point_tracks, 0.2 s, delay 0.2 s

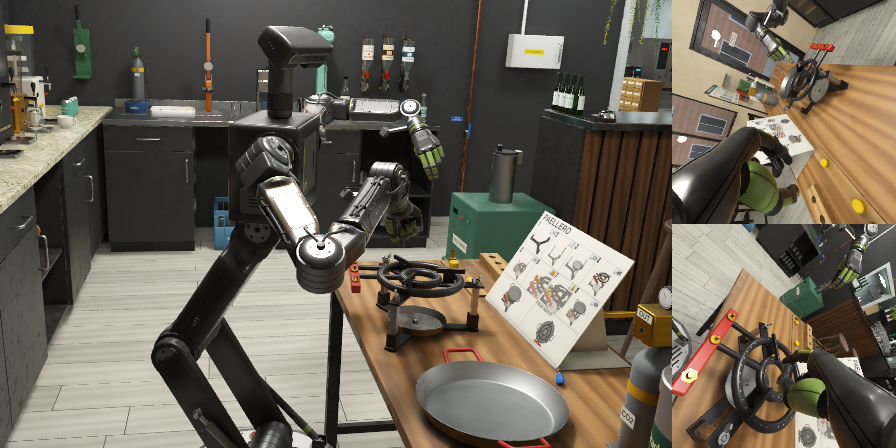R 161 63 1583, 21 96 19, 23 -24 94, 0, tips 33 78 94, 29 110 121, 5 40 64, -10 38 58, -22 38 54. L 296 -153 2060, 37 91 17, 1 -19 98, 26, tips 16 -26 125, 24 -67 125, 6 -67 125, -10 -40 66, -21 -39 60. Base. Camera 734, 5 -96 -28
0: (392.8, 200.9, 1.560)
1: (402.1, 250.9, 1.574)
2: (403.2, 248.5, 1.592)
3: (0.033, 0.078, 0.094)
4: (0.029, 0.110, 0.121)
5: (0.005, 0.040, 0.064)
6: (-0.010, 0.038, 0.058)
7: (-0.022, 0.038, 0.054)
10: (417.2, 137.0, 2.040)
11: (429.9, 172.5, 2.083)
12: (431.9, 174.2, 2.037)
13: (0.016, -0.026, 0.125)
14: (0.024, -0.067, 0.125)
15: (0.006, -0.067, 0.125)
16: (-0.010, -0.040, 0.066)
17: (-0.021, -0.039, 0.060)
base: (0.000, 0.000, 0.000)

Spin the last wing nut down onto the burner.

0: (394.0, 194.9, 1.692)
1: (397.2, 242.3, 1.683)
2: (398.2, 241.9, 1.702)
5: (0.005, 0.040, 0.065)
7: (-0.022, 0.037, 0.055)
10: (417.6, 137.3, 2.041)
11: (430.3, 172.7, 2.084)
12: (432.3, 174.4, 2.039)
13: (0.015, -0.025, 0.124)
14: (0.024, -0.068, 0.125)
15: (0.006, -0.068, 0.126)
16: (-0.010, -0.041, 0.065)
